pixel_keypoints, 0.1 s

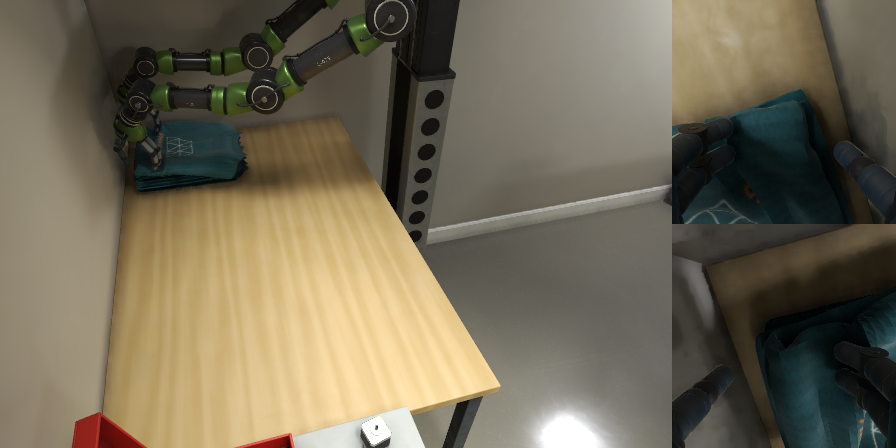R -665 -330 1622, 0 76 65, 99 -8 10, 79, tips 0 -49 146, 12 47 147, -12 48 147. L -598 -187 1455, 0 76 65, -99 -11 13, 78, tips 0 48 145, 12 -47 146, -12 -46 146. Base. Camera 1716, 1 -77 -64

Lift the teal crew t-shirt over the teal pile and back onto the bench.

R295300494289351494322348494t500500500i500501500m500500500 L292349492288399494320403492t500500500i500499500m500499500 B500500500
